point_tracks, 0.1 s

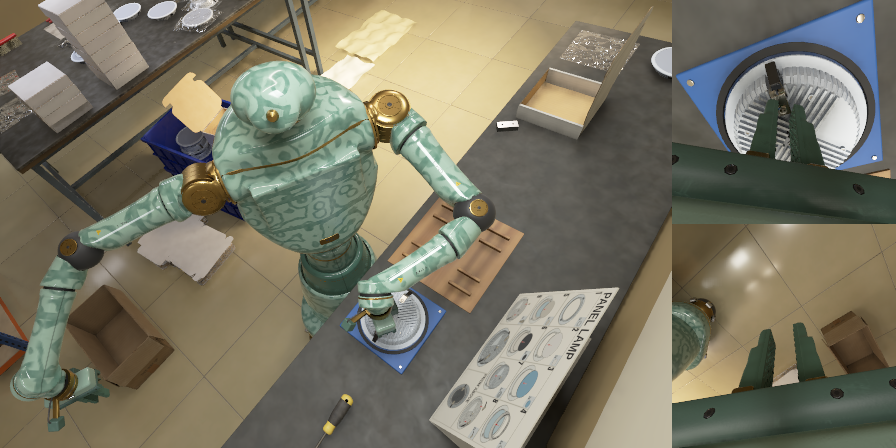R -621 450 1027, 16 54 83, -88 45 -12, 20. L 122 268 1044, 16 54 82, -29 -77 57, 13. Base. Camera 1087, -17 -54 -83
0: (65.0, 385.8, 0.928)
1: (105.7, 390.8, 1.030)
2: (91.1, 398.5, 1.025)
10: (377.3, 306.9, 0.945)
11: (378.4, 317.7, 1.054)
12: (382.8, 329.2, 1.035)
base: (0.000, 0.000, 0.000)

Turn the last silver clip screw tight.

0: (65.0, 385.8, 0.928)
1: (105.8, 390.8, 1.030)
2: (91.1, 398.5, 1.025)
10: (377.0, 307.0, 0.945)
11: (376.3, 319.0, 1.052)
12: (384.8, 328.1, 1.035)
